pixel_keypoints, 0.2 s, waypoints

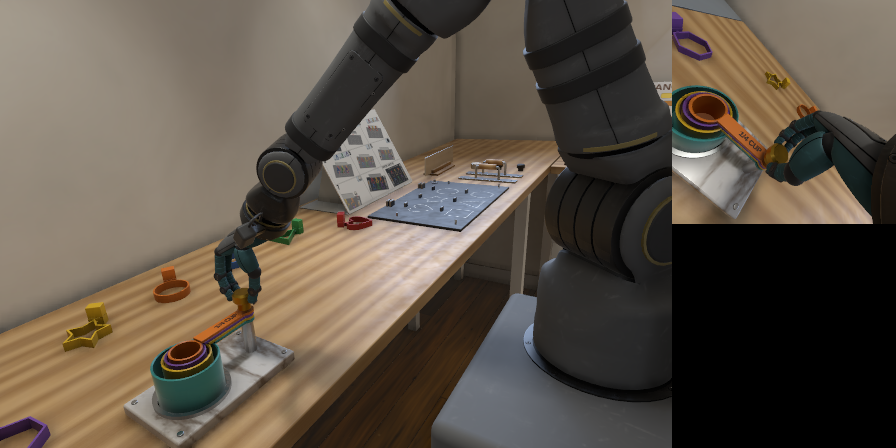R -133 100 611, 7 95 31, -81 -12 57, 23, tips 12 21 104, 20 57 105, 5 57 105. Base. Camera 1254, -7 -94 -33

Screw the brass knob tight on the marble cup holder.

R393483498410607502403596500t502516495i499492498m500492497 B500500500
